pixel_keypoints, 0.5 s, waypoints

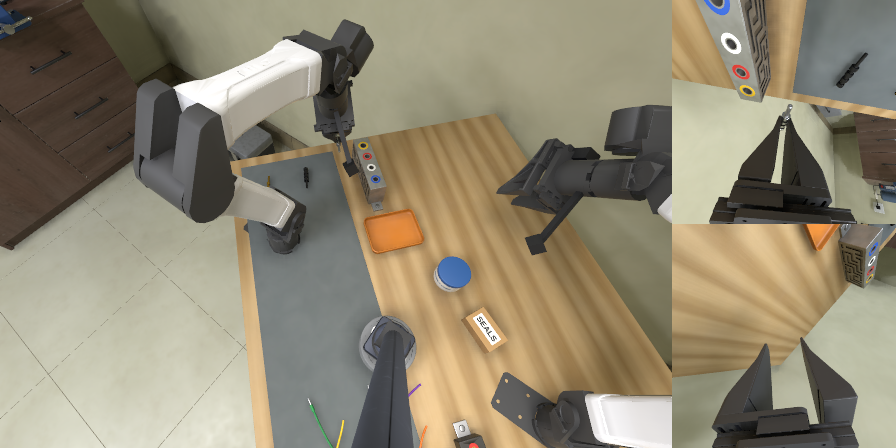R 337 -53 592, -28 -17 94, -83 -45 -33, 41. L 4 -190 682, 4 -3 100, -99 13 5, 9. Camera 1426, 0 -47 -88

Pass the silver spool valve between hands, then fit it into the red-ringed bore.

R724464505673464502654446505 L506327468505382465515379466
